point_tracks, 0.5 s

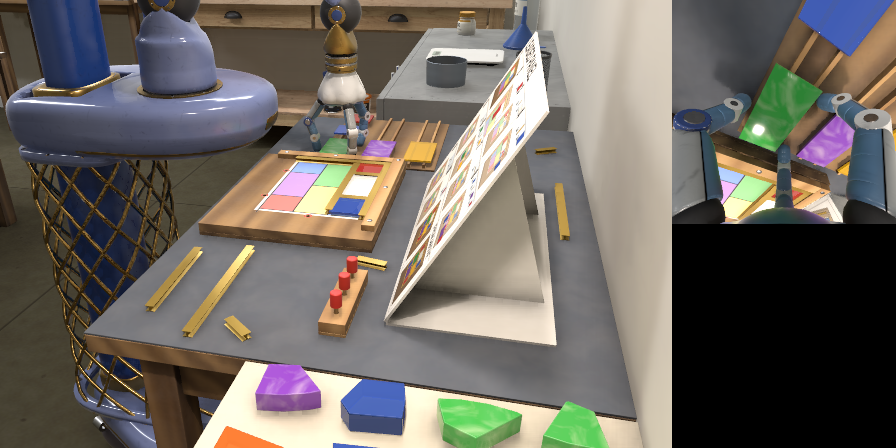R 12 -152 1245, 2 89 45, 97 9 -22, 84, tips 0 -50 147, 43 25 146, -43 25 146. Base. Camera 435, -2 -89 -45
0: (340.6, 84.4, 1.191)
1: (315.8, 143.5, 1.256)
2: (367.3, 146.9, 1.234)
3: (0.000, -0.050, 0.147)
4: (0.043, 0.025, 0.146)
5: (-0.043, 0.025, 0.146)
base: (0.000, 0.000, 0.000)

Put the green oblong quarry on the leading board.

0: (340.6, 84.4, 1.191)
1: (319.1, 143.7, 1.255)
2: (364.0, 146.7, 1.235)
3: (0.000, -0.044, 0.147)
4: (0.037, 0.022, 0.146)
5: (-0.038, 0.022, 0.146)
